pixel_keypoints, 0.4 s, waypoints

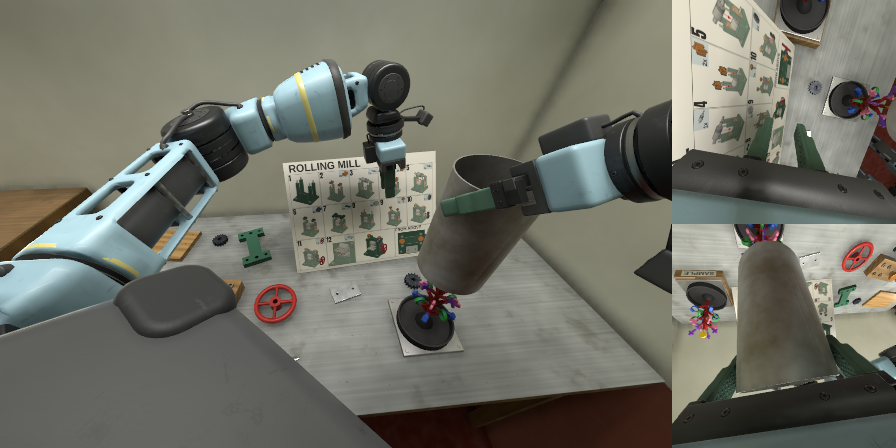R 196 -35 290, -26 10 96, -93 24 -28, 108. L 120 -84 519, 18 74 65, 8 65 -76, 30. Base. Head 36 41. Camera 522, 0 -75 -66

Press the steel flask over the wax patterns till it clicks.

R798406494683444488622471505 L547368499553453500548436499 B500500500
